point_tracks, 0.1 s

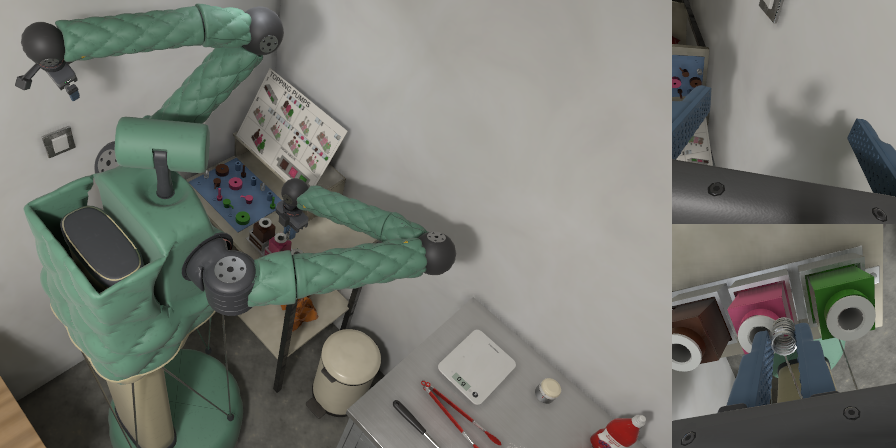R -159 31 1977, -15 63 77, 68 62 -38, 19. L -685 -364 1431, -31 9 95, -60 -79 -11, 110. Base. Camera 1713, 15 -63 -76
0: (291.8, 209.3, 1.885)
1: (284.8, 228.3, 1.984)
2: (292.3, 235.6, 1.969)
10: (50.1, 58.0, 1.317)
11: (40.6, 53.9, 1.423)
12: (75.0, 97.2, 1.438)
base: (0.000, 0.000, 0.000)

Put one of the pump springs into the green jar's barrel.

0: (298.7, 218.6, 1.864)
1: (291.6, 237.8, 1.963)
2: (298.8, 244.7, 1.949)
10: (50.2, 58.2, 1.317)
11: (40.7, 54.2, 1.423)
12: (75.1, 97.4, 1.438)
